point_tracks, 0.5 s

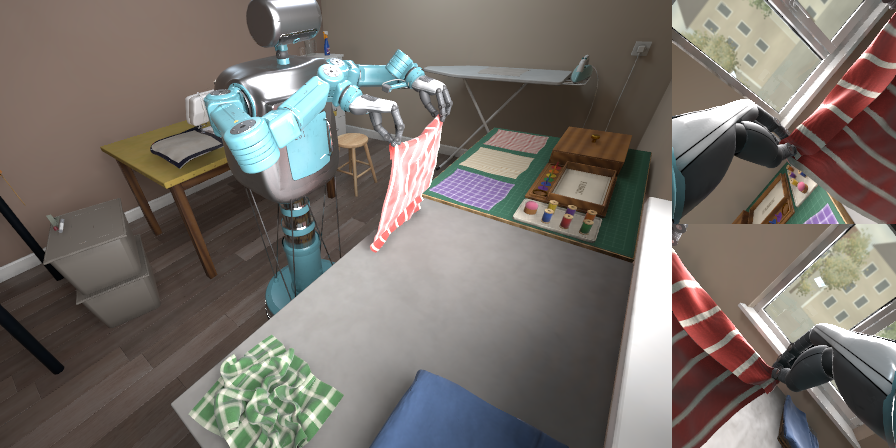R 147 -209 811, 40 87 28, 78 -16 -60, 0, tips 18 45 122, 22 55 126, 7 48 122. L 323 -330 986, 40 87 29, -52 -5 85, 0, tips 18 -44 123, 22 -56 126, 4 -48 122. Base. Camera 1461, -7 -81 -58
0: (375.7, 94.1, 0.777)
1: (389.1, 141.9, 0.817)
2: (396.1, 139.5, 0.805)
3: (0.018, 0.045, 0.122)
4: (0.022, 0.055, 0.126)
5: (0.007, 0.048, 0.122)
10: (427.3, 77.4, 0.951)
11: (436.8, 117.1, 0.994)
12: (442.0, 115.5, 0.977)
13: (0.018, -0.044, 0.123)
14: (0.022, -0.056, 0.126)
15: (0.004, -0.048, 0.122)
base: (0.000, 0.000, 0.000)

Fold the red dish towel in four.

0: (391.5, 111.5, 0.772)
1: (407.5, 158.0, 0.806)
2: (414.6, 155.2, 0.794)
3: (0.021, 0.078, 0.102)
4: (0.019, 0.026, 0.111)
5: (0.005, 0.041, 0.118)
10: (440.2, 91.6, 0.948)
11: (452.4, 130.1, 0.983)
12: (457.7, 128.2, 0.966)
13: (0.021, -0.078, 0.102)
14: (0.019, -0.028, 0.111)
15: (0.005, -0.040, 0.118)
